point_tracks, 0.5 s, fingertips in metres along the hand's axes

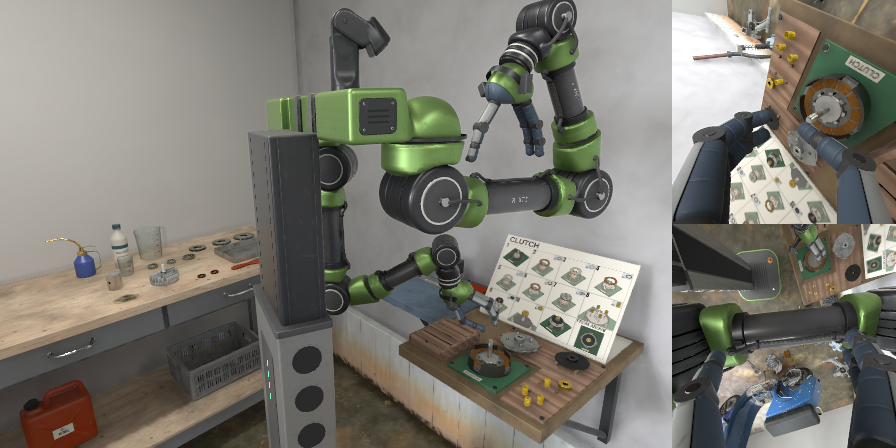R 315 -136 775, 3 96 27, 93 -13 34, 126, tips 0 -75 146, 12 74 147, -12 74 147. L 415 272 1142, 70 71 -8, -52 59 61, 30, tips 0 24 146, 12 -23 147, -12 -23 147. Base. Camera 1576, -4 -96 -27
0: (508.6, 82.4, 0.743)
1: (471.5, 152.9, 0.751)
2: (533.8, 147.5, 0.800)
3 thumb: (0.000, -0.075, 0.146)
4 index: (0.012, 0.074, 0.147)
5 middle: (-0.012, 0.074, 0.147)
10: (454.2, 290.6, 1.152)
11: (479.3, 326.0, 1.157)
12: (492.8, 318.0, 1.127)
13 thumb: (0.000, 0.024, 0.146)
14 index: (0.012, -0.023, 0.147)
15 middle: (-0.012, -0.023, 0.147)
base: (0.000, 0.000, 0.000)

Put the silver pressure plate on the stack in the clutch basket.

0: (508.4, 82.4, 0.743)
1: (471.3, 152.8, 0.751)
2: (533.6, 147.5, 0.800)
10: (470.3, 280.7, 1.188)
11: (490.0, 318.3, 1.191)
12: (501.5, 315.1, 1.148)
